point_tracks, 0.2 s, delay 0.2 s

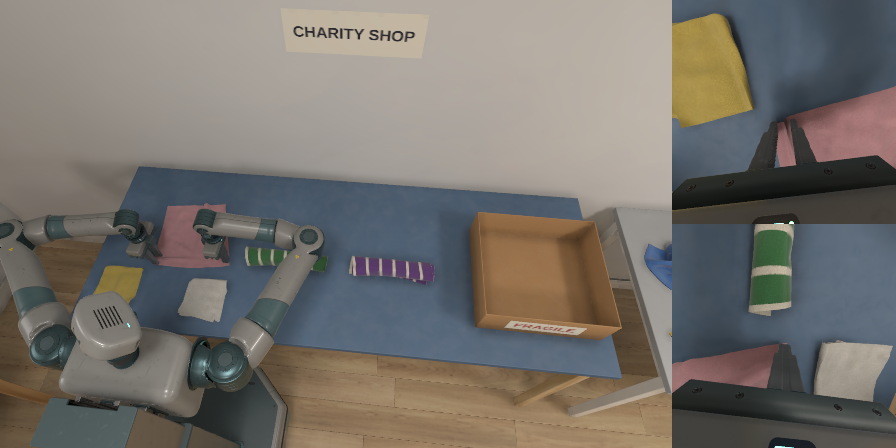R -413 132 1559, 2 54 84, -14 84 -53, 0. L -688 131 1597, 2 53 85, 14 -84 52, 23. Base. Camera 2245, -2 -53 -85
0: (216.4, 242.3, 1.458)
1: (225.5, 255.9, 1.564)
2: (224.0, 260.6, 1.554)
10: (142.9, 241.6, 1.495)
11: (157.8, 252.1, 1.608)
12: (153.7, 262.0, 1.585)
base: (0.000, 0.000, 0.000)

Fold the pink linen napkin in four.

0: (216.4, 242.3, 1.458)
1: (225.5, 255.8, 1.564)
2: (224.0, 260.6, 1.554)
10: (142.5, 244.0, 1.493)
11: (157.8, 253.3, 1.608)
12: (152.9, 265.2, 1.581)
